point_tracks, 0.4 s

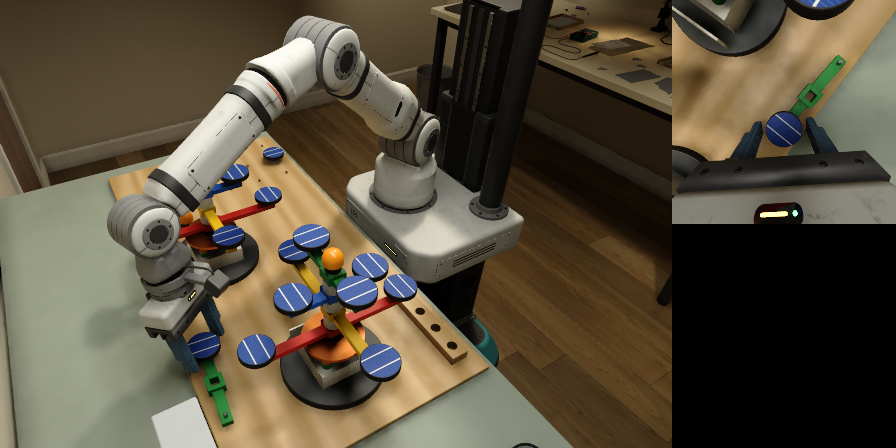R -199 183 764, 19 81 56, -35 59 -73, 62. Camera 1508, 0 -78 -63
0: (173.4, 285.6, 0.698)
1: (216.7, 324.8, 0.794)
2: (187.5, 366.2, 0.734)

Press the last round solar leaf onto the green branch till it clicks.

0: (159.2, 262.7, 0.675)
1: (206.6, 305.6, 0.772)
2: (175.7, 347.0, 0.712)
